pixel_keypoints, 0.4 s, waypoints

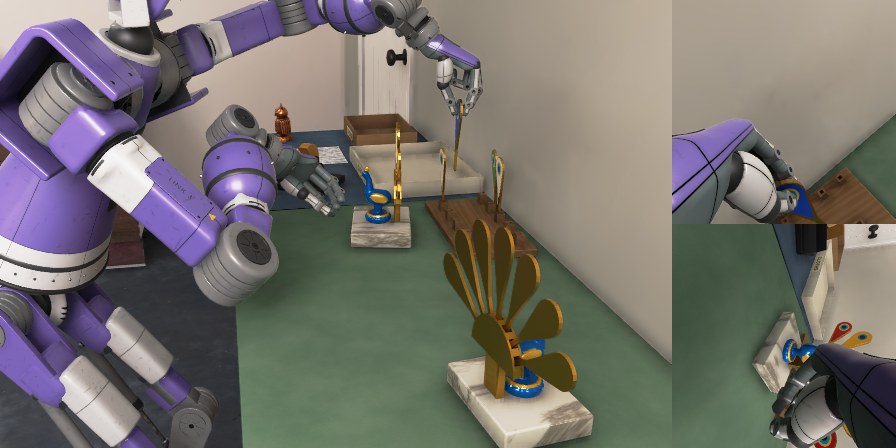R -13 -27 1293, 69 71 -11, 34 -19 92, 4, tips 15 37 124, 21 56 125, 4 56 125, -12 57 122. L 228 -214 1326, 8 93 36, -100 8 1, 0, tips 15 -39 124, 24 -54 125, 6 -54 125, -10 -42 57. Base. Camera 1371, -2 -93 -36

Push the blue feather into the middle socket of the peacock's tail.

R446406500488478498494474502t500500500i501500501m500501500 L568206522564303522575303521t501490496i499504498m499506497r500499499 B500500500
